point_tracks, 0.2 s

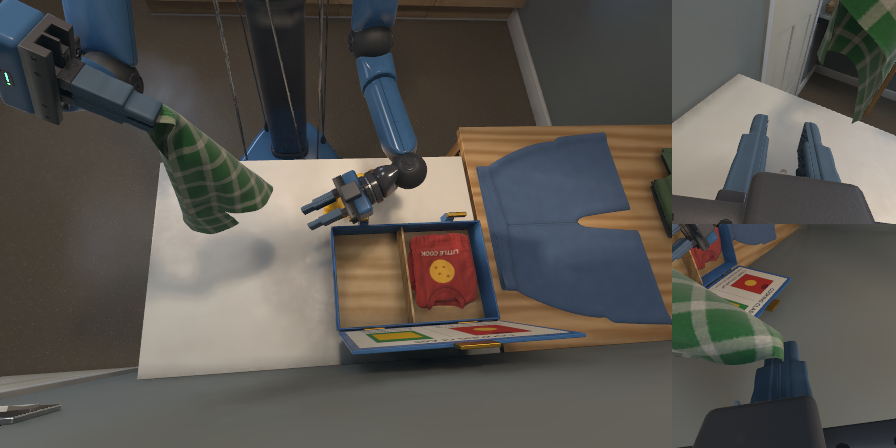R -204 -118 364, 85 33 40, 51 -39 -77, 2. L -52 -15 713, -90 43 4, -40 -88 26, 27. Base. Camera 947, 7 -31 -95
0: (5.6, 53.1, 0.316)
1: (144.1, 118.8, 0.373)
2: (145.8, 105.8, 0.356)
10: (362.1, 191.3, 0.707)
11: (305.9, 206.3, 0.719)
12: (314.4, 225.7, 0.707)
base: (0.000, 0.000, 0.000)

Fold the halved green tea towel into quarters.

0: (4.1, 54.1, 0.315)
1: (144.9, 116.3, 0.372)
2: (146.4, 104.1, 0.357)
